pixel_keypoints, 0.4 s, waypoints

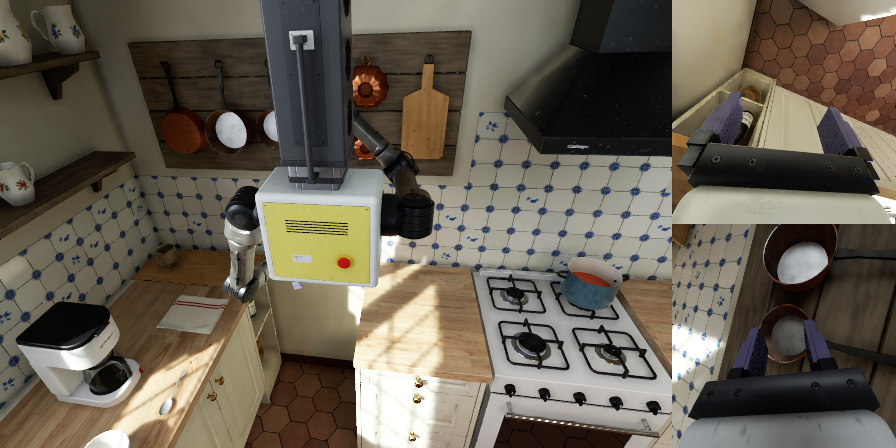R -89 -393 1379, -50 4 87, -37 -91 -17, 47. L -173 250 1687, 18 81 56, 7 56 -83, 94. Base. Camera 1178, -5 -85 -53

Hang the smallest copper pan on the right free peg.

R503349489490376489483350490 L455550500 B500500500
